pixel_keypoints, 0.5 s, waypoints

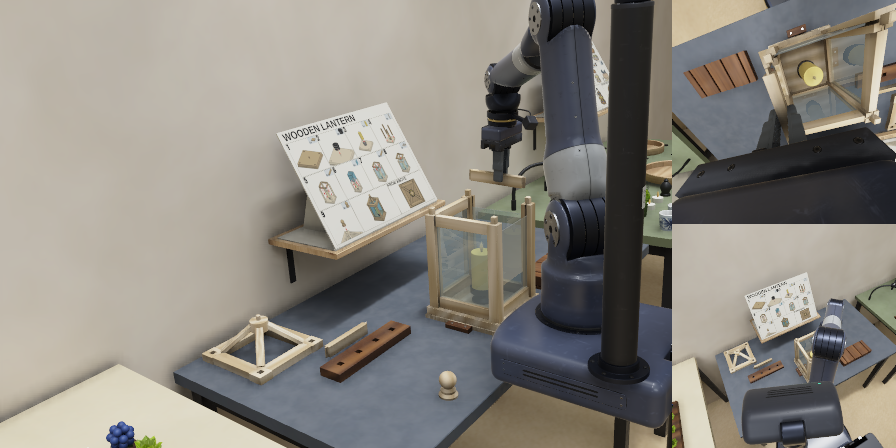R 384 -114 1589, 5 94 34, -65 29 -70, 13. Base. Camera 1462, -9 -95 -31

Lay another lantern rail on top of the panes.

R664359503665432501661435507 B500500500
